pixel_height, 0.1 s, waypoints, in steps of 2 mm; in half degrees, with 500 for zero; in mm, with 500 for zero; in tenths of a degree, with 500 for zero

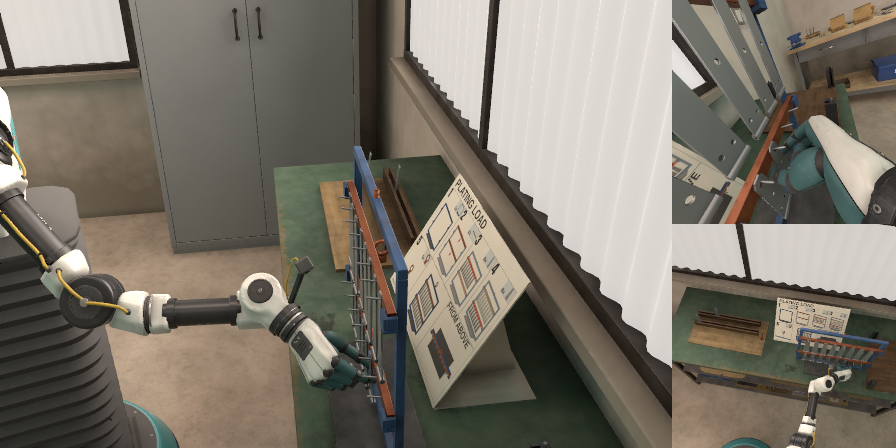R 31 776 869, 84 55 7, 9 -2 -100, 11, tips 15 28 125, 15 64 126, 7 44 68, -10 41 60, -21 40 55. Base. Camera 1681, -2 49 87, 100 3 0

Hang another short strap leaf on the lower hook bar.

R367370453500500501499t501499500i500500500m500500500r500500500l500500500 B500500500
